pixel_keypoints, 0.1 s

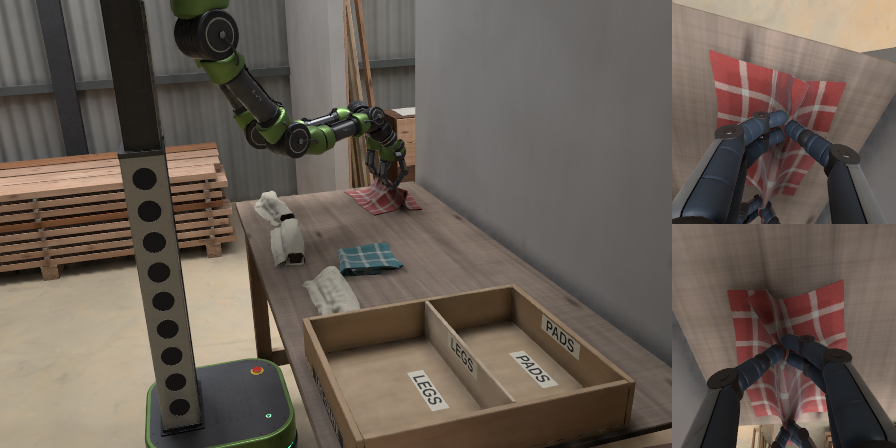R 190 -132 2068, 5 94 35, -97 13 -22, 0, tips 0 -9 144, 12 6 147, -12 9 146. L 155 -181 2208, 4 94 35, 93 -17 34, 0, tips 0 10 145, 12 -5 146, -12 -5 147. Base. Camera 685, -4 -94 -35

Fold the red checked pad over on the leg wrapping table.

R555375494558427495553428495t500509496i500490495m500493497 L541362495545410495540411495t500488494i500509496m500511495 B500500500
